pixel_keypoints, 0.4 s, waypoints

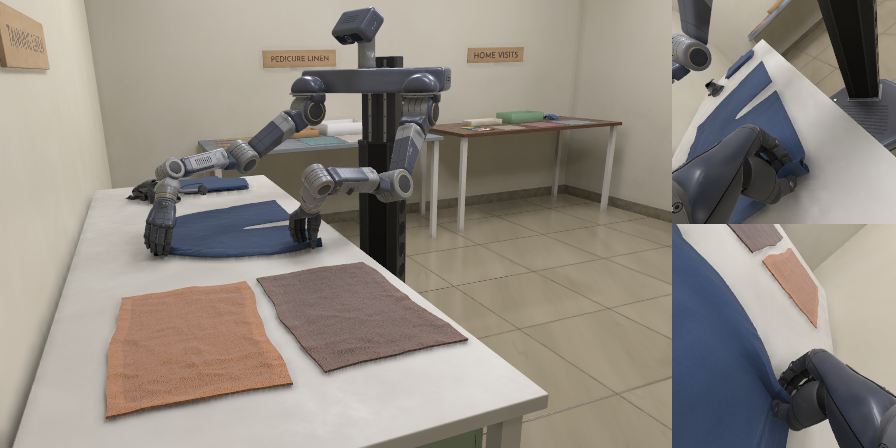R -491 73 1498, -18 96 24, 22 27 -94, 13, tips 16 31 124, 21 61 126, 4 56 126, -12 55 122, -28 62 110. L -73 54 1528, 2 96 29, 38 26 -89, 13, tips 15 -32 125, 21 -60 126, 4 -60 125, -12 -55 122, -28 -61 110. Base. Camera 1301, -3 -96 -28

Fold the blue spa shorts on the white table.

R333479503330537499329540507t499506500i500490499m500491499r500492500l501490500 L473469502475529506473526498t500493500i500507500m500507500r500509500l501510500 B500500500
